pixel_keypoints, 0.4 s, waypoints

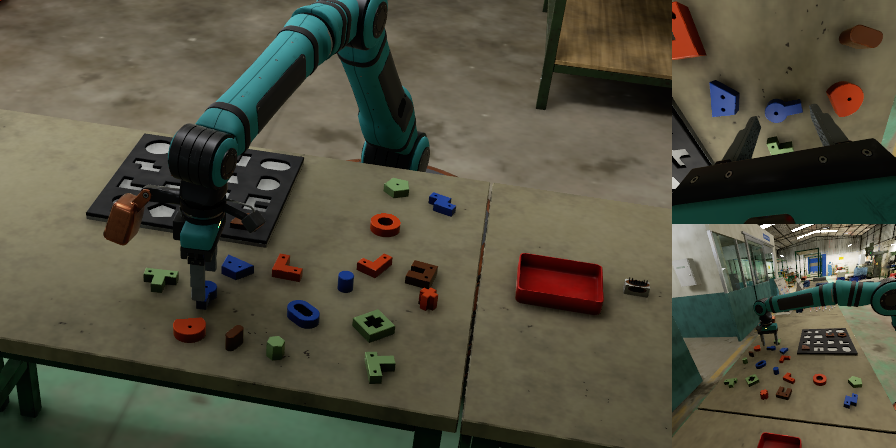R -209 86 1665, -6 83 55, -12 54 -83, 70. Camera 1040, 6 -83 -55

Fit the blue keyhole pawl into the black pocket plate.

R368503508375572508363621508
